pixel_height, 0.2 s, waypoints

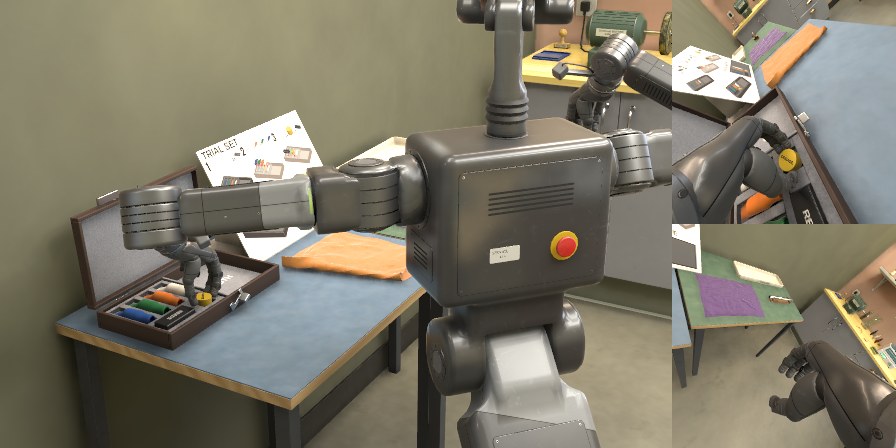R 503 580 1890, 0 100 1, -12 -1 99, 36, tips 15 21 125, 21 72 125, 4 73 125, -12 73 122, -27 75 109. L -284 816 1659, -1 100 0, -52 0 -85, 34, tips 15 -22 124, 24 -72 125, 6 -71 125, -10 -42 56, -22 -42 51. Base. Camera 862, -1 37 93, 100 2 0

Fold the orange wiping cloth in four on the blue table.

R579137282500500500500t500500500i500499500r500500500l500500500 L201294046500500500505t500502500i500499500m500497500r500502507l501502506 B500500500
